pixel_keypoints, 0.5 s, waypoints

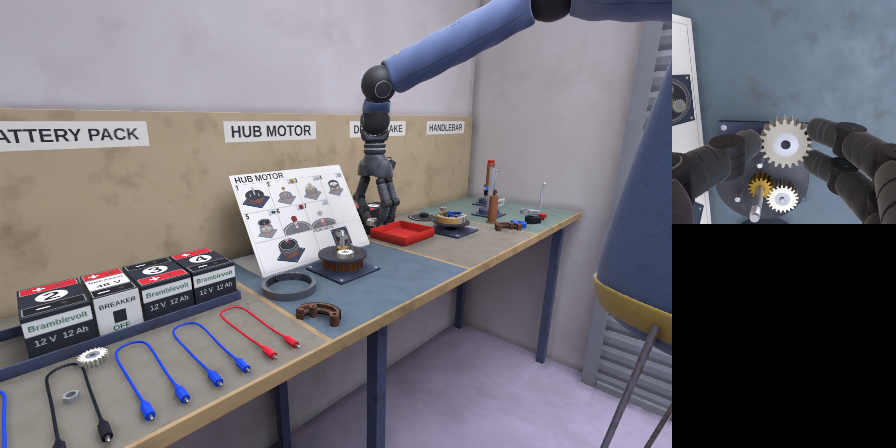R 109 -21 1034, 2 97 25, 64 18 -75, 36, tips 0 -30 176, 15 28 178, -15 28 178. Base. Camera 386, -2 -97 -25

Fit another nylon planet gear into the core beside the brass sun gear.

R514444492508505483521508502t500512497i500490497m500491498 B500500500
